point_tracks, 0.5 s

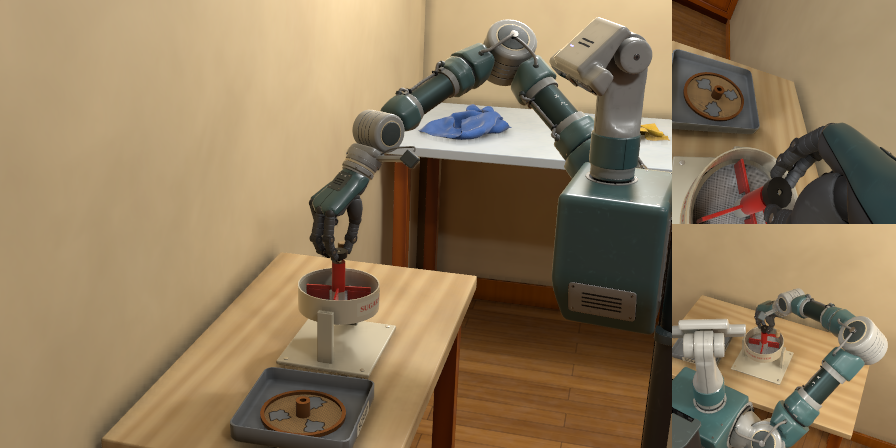R 5 45 1698, 0 94 34, -76 22 -61, 22, tips 15 28 124, 24 65 125, 6 65 125, -10 42 57, -22 41 52. Base. Camera 826, 0 -94 -35
0: (338.1, 183.7, 1.657)
1: (346.9, 245.8, 1.711)
2: (329.0, 251.5, 1.686)
3: (0.015, 0.028, 0.124)
4: (0.024, 0.065, 0.125)
5: (0.006, 0.065, 0.125)
6: (-0.010, 0.042, 0.057)
7: (-0.022, 0.041, 0.052)
base: (0.000, 0.000, 0.000)

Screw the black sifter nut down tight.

0: (339.6, 184.8, 1.656)
1: (346.7, 249.6, 1.698)
2: (331.3, 249.6, 1.697)
3: (0.018, 0.044, 0.120)
4: (0.022, 0.056, 0.122)
5: (0.006, 0.057, 0.122)
6: (-0.010, 0.042, 0.056)
7: (-0.021, 0.041, 0.052)
